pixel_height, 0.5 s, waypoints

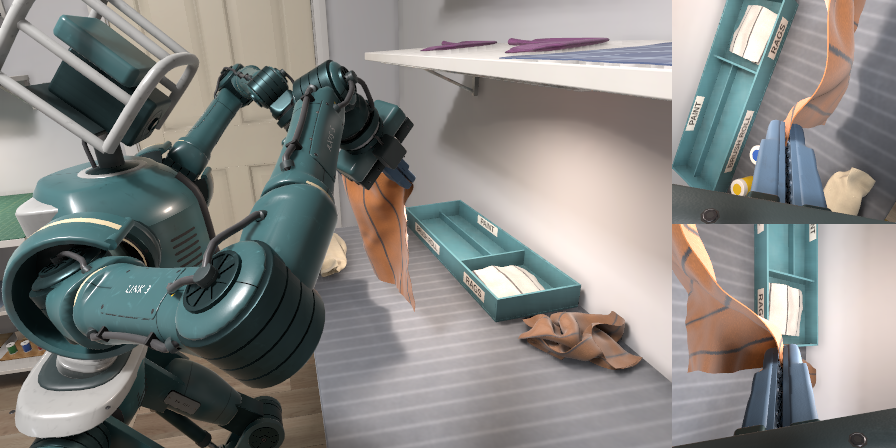R 91 199 637, 52 69 50, 62 -71 33, 2. L 0 228 817, 63 77 -11, -76 58 -30, 2. Base. Camera 498, -3 39 92, 100 7 0

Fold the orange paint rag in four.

R407181295500506500498 L344156292519481489498 B500500500
